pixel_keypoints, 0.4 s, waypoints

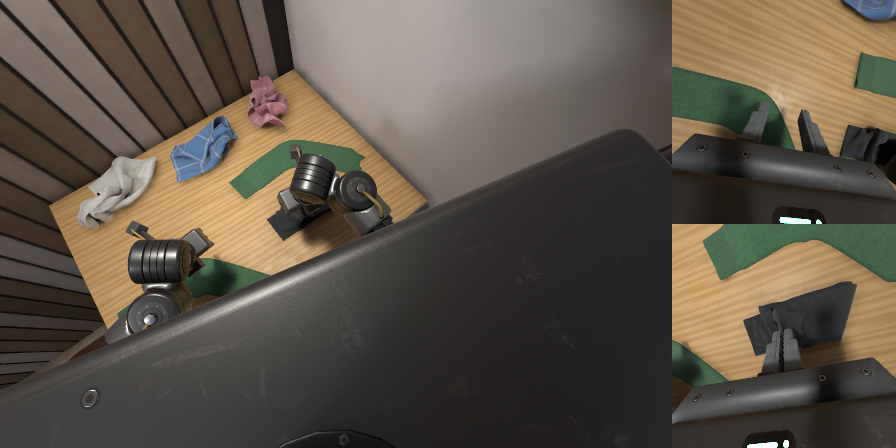R -92 -57 741, -24 12 96, 84 -47 27, 3. L -327 61 683, -21 0 98, 75 -64 16, 42. Base. Head -24 68. Camera 1573, 0 -38 -93

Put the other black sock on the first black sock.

R455462562450482553455478551 L343546500 B500500499
